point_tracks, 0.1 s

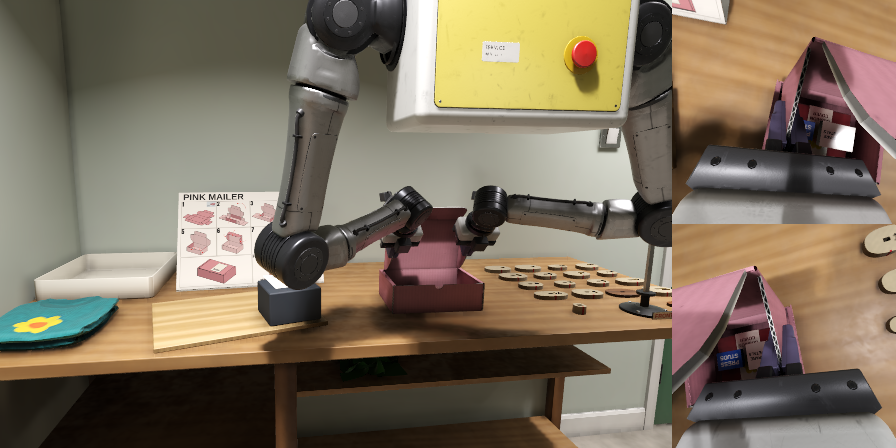R 340 62 1094, -5 58 81, 100 1 6, 2. L 143 65 1070, -13 58 80, 98 -3 18, 2. Base. Camera 366, 1 -99 -15
0: (481.0, 219.6, 0.996)
1: (461.3, 246.7, 1.093)
2: (469.7, 246.8, 1.094)
10: (403.3, 220.8, 0.973)
11: (395.4, 248.3, 1.072)
12: (387.0, 248.7, 1.068)
base: (0.000, 0.000, 0.000)

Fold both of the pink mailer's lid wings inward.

0: (483.1, 234.2, 0.977)
1: (462.5, 253.0, 1.084)
2: (470.3, 253.3, 1.085)
10: (408.0, 236.0, 0.954)
11: (396.4, 254.9, 1.062)
12: (388.9, 255.5, 1.058)
